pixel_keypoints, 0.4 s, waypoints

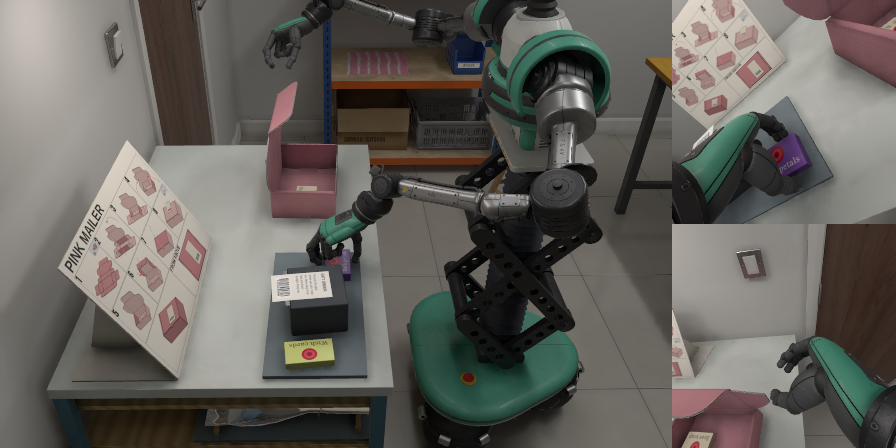R -148 -427 1685, -16 98 -9, -96 -13 24, 33, tips 15 23 124, 24 71 125, 7 71 125, -10 40 66, -22 39 60. L 2 74 1391, 0 81 58, 100 0 0, 64, tips 15 -7 124, 24 -86 125, 6 -87 125, -10 -40 66, -22 -39 59. Base. Camera 901, 0 -81 -58

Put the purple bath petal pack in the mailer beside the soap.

R451195500452260501435258499t500501500i500500500m500500500r500500499l500500500 L500482500516549500484549500t500494500i500508500m500508500r500500500l500500500 B500500500
